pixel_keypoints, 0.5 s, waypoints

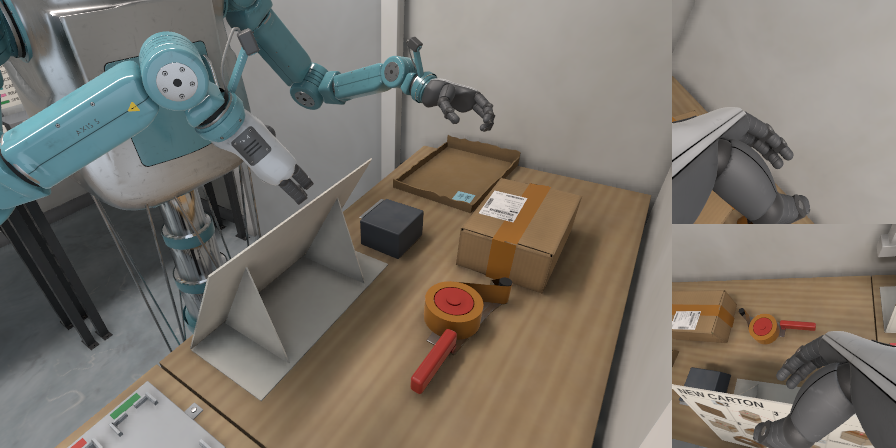R -71 -86 633, 15 4 99, 61 78 -13, 53, tips 15 13 125, 21 80 125, 4 81 125. L 253 -197 786, 2 71 -70, -99 -8 -11, 43, tips 13 -17 123, 21 -74 126, 4 -75 126. Base. Camera 645, -6 -82 -57

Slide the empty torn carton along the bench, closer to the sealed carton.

R418375479429375484461433483t500500500i500500500m500500500 L615295504614338505643342504t502499501i500499500m500499500
